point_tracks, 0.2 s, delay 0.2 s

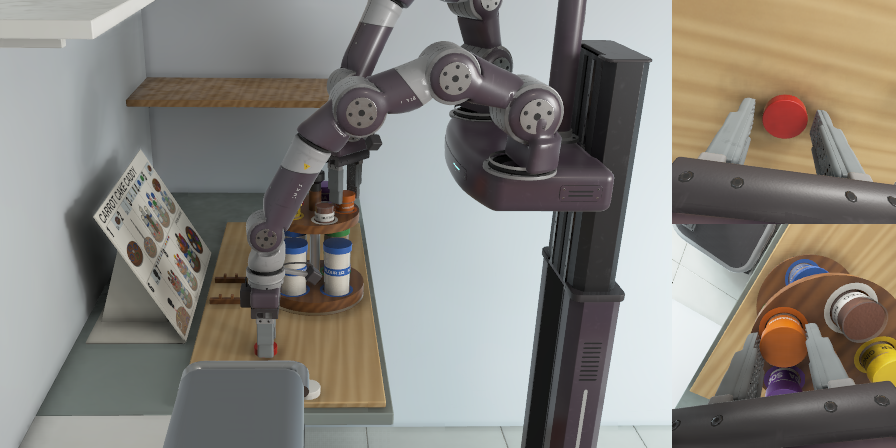R 18 -61 1652, -2 93 37, -67 26 -69, 43. L -129 220 1498, -2 93 38, 1 38 -93, 56. Base. Camera 798, 1 -93 -37
0: (345.1, 136.8, 1.608)
1: (353.6, 189.8, 1.674)
2: (333.4, 196.8, 1.630)
10: (264.8, 282.8, 1.453)
11: (264.4, 351.2, 1.462)
12: (267.1, 330.3, 1.533)
base: (0.000, 0.000, 0.000)

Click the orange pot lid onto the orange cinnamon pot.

0: (344.4, 134.1, 1.606)
1: (351.5, 187.9, 1.668)
2: (334.5, 193.7, 1.632)
10: (263.8, 286.7, 1.455)
11: (263.1, 355.0, 1.464)
12: (265.9, 334.0, 1.535)
